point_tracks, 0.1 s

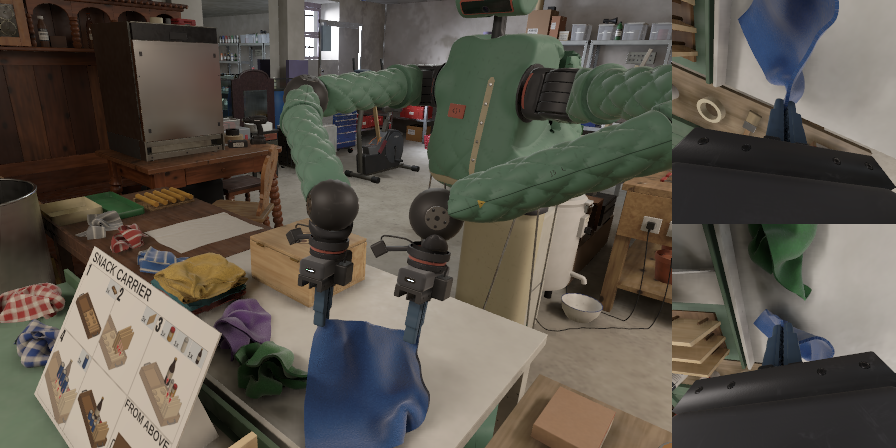R -26 169 808, -10 96 25, 47 -17 87, 3. L 129 188 761, -16 97 17, 56 -6 83, 4. Camera 616, 2 -94 -35
0: (326.7, 253.7, 0.779)
1: (317.4, 319.0, 0.798)
2: (323.6, 314.5, 0.818)
10: (424.8, 265.9, 0.741)
11: (414.0, 331.6, 0.771)
12: (408.2, 335.2, 0.752)

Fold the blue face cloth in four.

0: (331.8, 232.3, 0.776)
1: (323.9, 297.4, 0.801)
2: (330.0, 293.3, 0.819)
10: (434.8, 248.8, 0.718)
11: (425.2, 315.6, 0.755)
12: (418.6, 319.8, 0.735)
